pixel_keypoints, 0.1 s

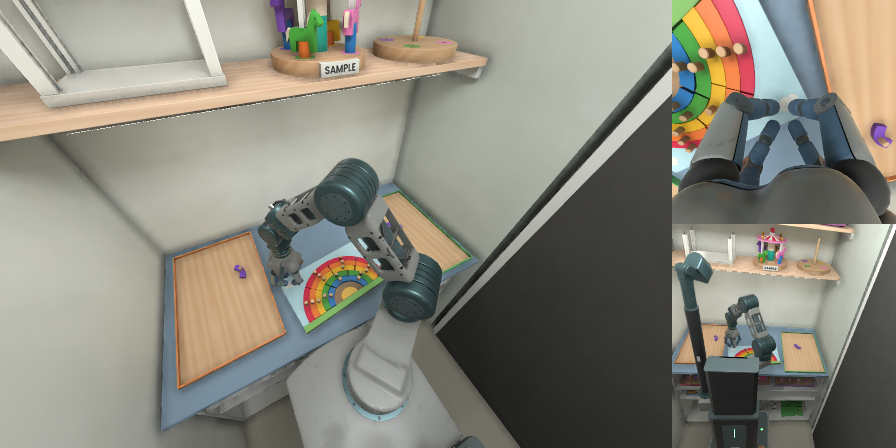R -166 193 804, 0 69 72, -77 -46 44, 24, tips 0 -21 157, 21 0 158, 0 22 158, -21 0 158. Base. Camera 787, 0 -69 -73

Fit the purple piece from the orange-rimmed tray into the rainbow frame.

R431544515442576518436568511t500500500i500500499m500500500r500500500 B500500500
